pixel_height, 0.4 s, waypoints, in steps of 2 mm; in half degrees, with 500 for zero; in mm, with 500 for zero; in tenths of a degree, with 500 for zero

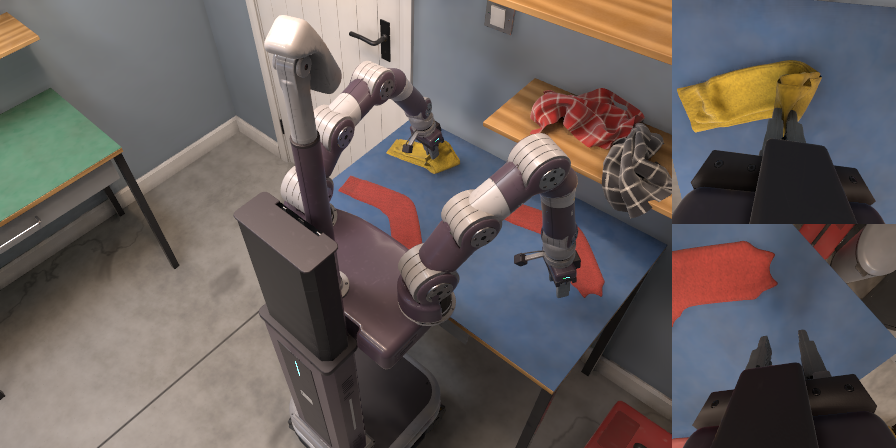R 452 1224 795, 20 98 2, 11 0 -99, 40. L 195 1239 1323, 24 96 16, 60 -2 -80, 8. Base. Camera 2066, -7 76 65, 100 9 0

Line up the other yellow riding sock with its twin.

R558284421 L426151405492478507499 B500500500
